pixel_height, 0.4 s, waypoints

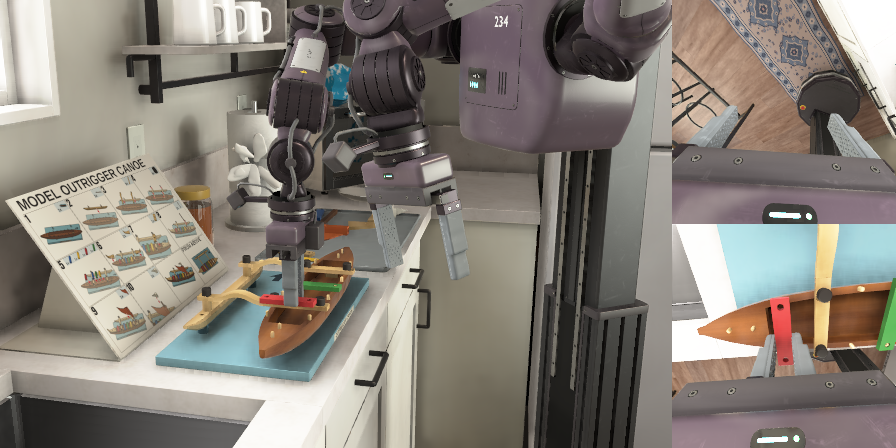R -64 383 1070, 1 100 0, 23 0 97, 18. L 100 254 821, 21 98 -5, -52 16 84, 110. Base. Camera 487, 0 25 97, 100 0 0

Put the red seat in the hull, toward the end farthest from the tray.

R293293103500500500482 L423261233 B500500500
